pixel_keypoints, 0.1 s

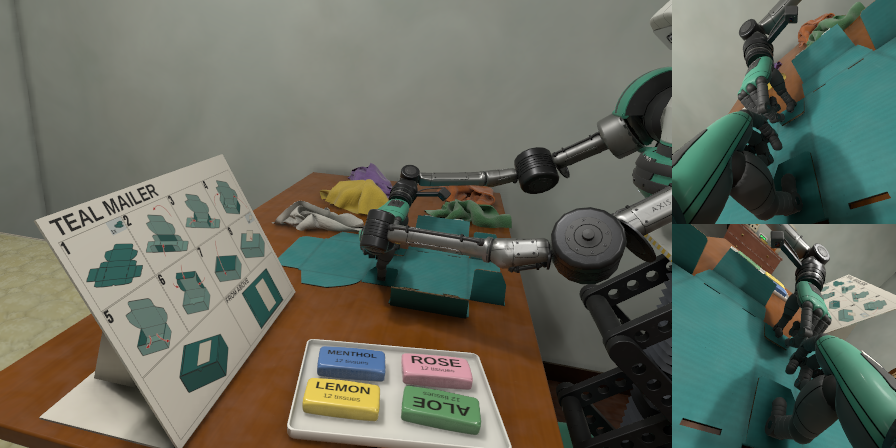R 132 67 1129, -19 98 -3, -35 -9 -93, 19, tips 17 23 107, 17 70 107, 6 43 74, -10 40 66, -21 39 60. L 104 96 1039, 0 76 65, -14 64 -76, 19, tips 17 -23 107, 17 -70 108, 6 -44 74, -10 -40 66, -21 -39 60. Base. Camera 434, 5 -95 -32

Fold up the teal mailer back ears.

R564457506557529509552528503t499499500i500500500m500500500r500500500l501500500 L549493483545567482546545487t500501501i500500500m500500500r500499500l501500500 B500500500
